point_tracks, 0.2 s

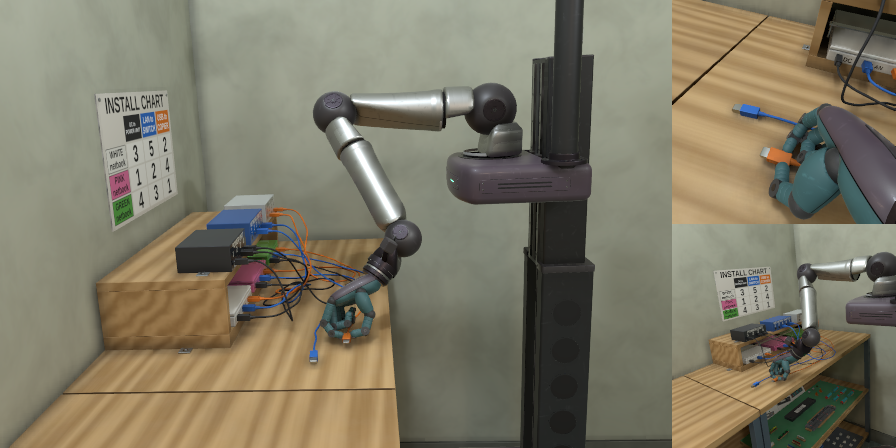R 21 227 1204, 0 96 -27, -99 3 10, 4, tips 18 33 106, 18 60 108, 7 44 67, -9 40 59, -21 39 54. Base. Camera 496, -5 -97 -22
0: (345.9, 279.1, 1.236)
1: (352.2, 340.1, 1.203)
2: (339.9, 340.1, 1.205)
3: (0.018, 0.033, 0.106)
4: (0.018, 0.060, 0.108)
5: (0.007, 0.044, 0.067)
6: (-0.009, 0.040, 0.059)
7: (-0.021, 0.039, 0.054)
base: (0.000, 0.000, 0.000)

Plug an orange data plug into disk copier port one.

0: (346.8, 261.8, 1.240)
1: (350.5, 322.2, 1.207)
2: (340.3, 322.1, 1.210)
3: (0.018, 0.040, 0.103)
4: (0.019, 0.052, 0.104)
5: (0.007, 0.044, 0.066)
6: (-0.010, 0.041, 0.057)
7: (-0.020, 0.039, 0.053)
